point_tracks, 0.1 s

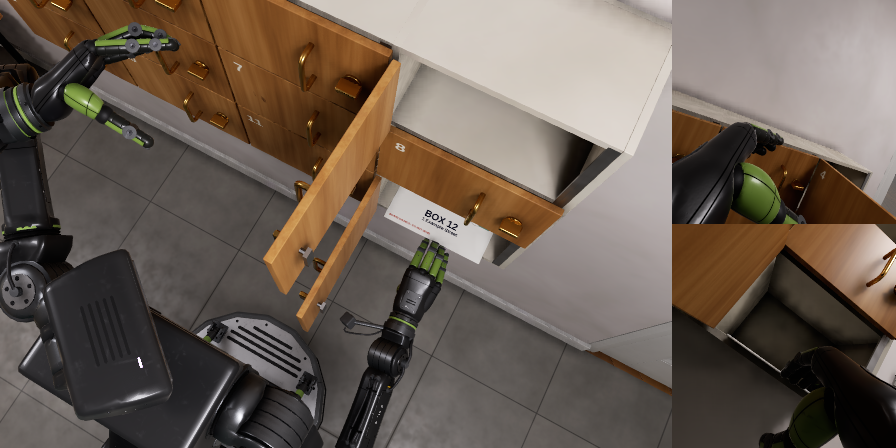R 181 75 1267, 35 -53 77, 24 -75 -62, 70, tips 15 4 124, 21 89 126, 4 89 125, -13 90 122, -27 88 110. L -215 -156 711, 95 25 17, -28 95 15, 96, tips 15 12 123, 21 -106 124, 4 -106 125, -13 -107 122, -28 -104 102. Camera 2163, -1 -30 -95
0: (406.0, 293.4, 1.174)
1: (413.8, 273.0, 1.295)
2: (427.6, 242.8, 1.239)
3: (0.015, 0.004, 0.124)
4: (0.021, 0.089, 0.126)
5: (0.004, 0.089, 0.125)
6: (-0.013, 0.090, 0.122)
7: (-0.027, 0.088, 0.110)
10: (49.4, 61.2, 0.690)
11: (143.0, 138.7, 0.720)
12: (165.6, 42.6, 0.702)
13: (0.015, 0.012, 0.123)
14: (0.021, -0.106, 0.124)
15: (0.004, -0.106, 0.125)
16: (-0.013, -0.107, 0.122)
17: (-0.028, -0.104, 0.102)

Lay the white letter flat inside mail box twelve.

0: (409.8, 287.0, 1.179)
1: (417.2, 267.3, 1.299)
2: (431.2, 236.8, 1.243)
5: (0.003, 0.089, 0.125)
6: (-0.012, 0.090, 0.122)
7: (-0.027, 0.091, 0.108)
10: (49.4, 61.1, 0.690)
11: (143.0, 138.5, 0.720)
12: (165.6, 42.5, 0.702)
